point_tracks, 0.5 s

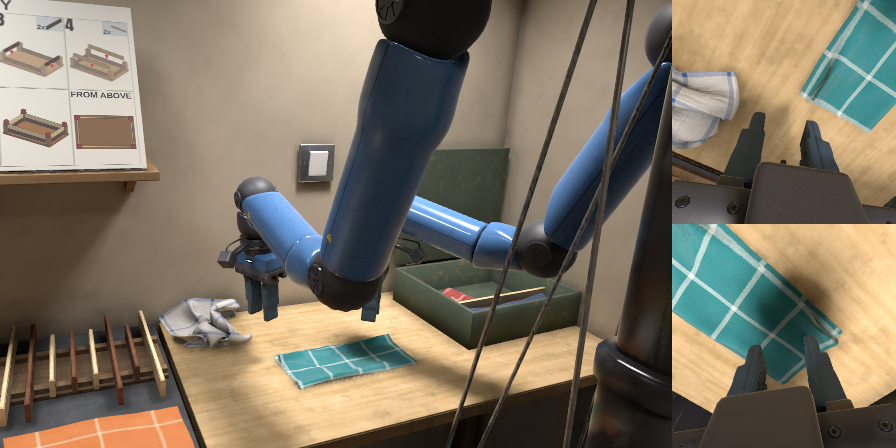R 70 176 1144, -7 98 18, 21 -16 96, 38. L -141 165 1092, 1 96 29, 73 19 -65, 36. Base. Camera 549, 5 -96 -26
0: (374.8, 252.6, 1.122)
1: (367.3, 315.0, 1.116)
2: (371.8, 306.1, 1.172)
10: (258.5, 250.0, 1.057)
11: (271.3, 313.1, 1.073)
12: (252.5, 304.7, 1.110)
base: (0.000, 0.000, 0.000)

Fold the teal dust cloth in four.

0: (366.6, 256.8, 1.099)
1: (353.7, 319.4, 1.099)
2: (368.9, 311.0, 1.150)
10: (251.8, 250.4, 1.047)
11: (263.6, 311.8, 1.077)
12: (240.8, 303.2, 1.103)
